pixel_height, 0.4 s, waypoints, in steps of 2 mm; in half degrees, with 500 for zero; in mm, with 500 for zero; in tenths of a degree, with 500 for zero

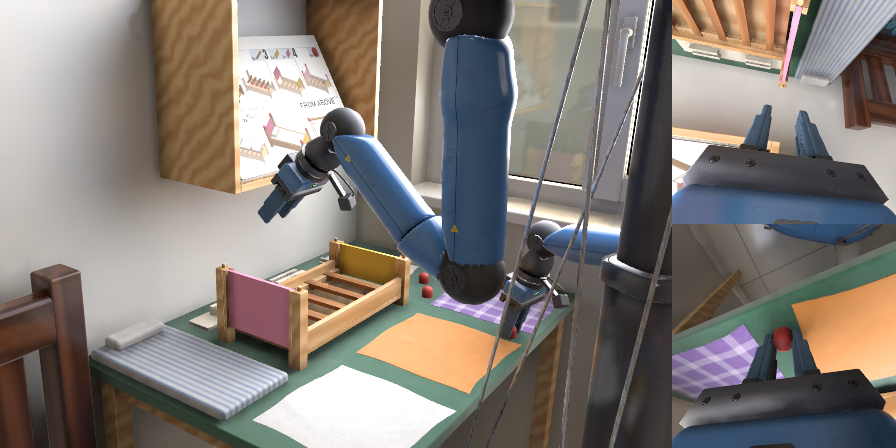R 387 640 1354, -18 97 19, -73 0 -68, 25. L -105 354 1228, -54 74 39, -58 0 -81, 36. Base. Camera 1399, 1 29 96, 100 -2 0

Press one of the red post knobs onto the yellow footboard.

R509317391500500500476 B500500500
